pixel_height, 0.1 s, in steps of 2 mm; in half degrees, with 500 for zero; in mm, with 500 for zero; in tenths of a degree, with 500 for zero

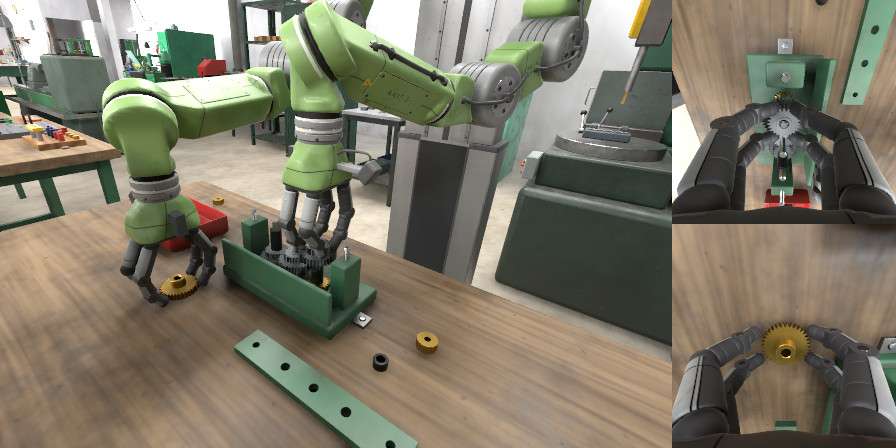R -243 322 432, 0 100 0, 61 0 79, 50, tips 18 -33 146, 18 33 146, -18 33 147, -18 -33 147. L -19 236 423, 0 100 0, -62 0 -78, 9, tips 19 12 145, 18 -13 145, -18 -12 145, -18 13 145. Base. Camera 1176, 1 44 90, 100 -3 0

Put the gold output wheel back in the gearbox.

R177283427500500500501t500500500i500500500m500501500r500499500 L317245468500500500491t498486493i501522489m502521490r502478489 B500500500
